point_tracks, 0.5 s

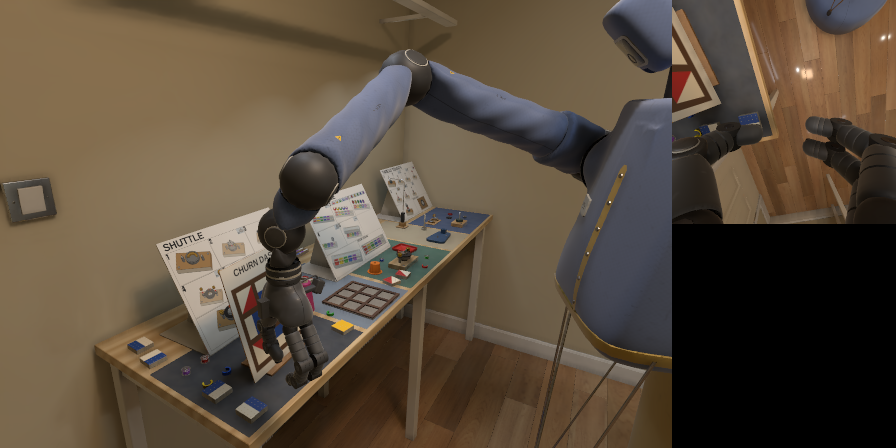R -87 263 706, 0 96 29, 64 22 -74, 48, tips 0 -36 160, 15 34 161, -15 34 161. Base. Camera 579, 0 -96 -29
0: (284.5, 308.5, 0.671)
1: (277.3, 358.6, 0.731)
2: (297.9, 377.2, 0.680)
3: (0.000, -0.036, 0.160)
4: (0.015, 0.034, 0.161)
5: (-0.015, 0.034, 0.161)
base: (0.000, 0.000, 0.000)

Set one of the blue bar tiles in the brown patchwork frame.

0: (259.5, 317.3, 0.702)
1: (251.2, 365.7, 0.758)
2: (275.0, 381.5, 0.715)
3: (0.000, -0.037, 0.160)
4: (0.015, 0.035, 0.162)
5: (-0.015, 0.035, 0.162)
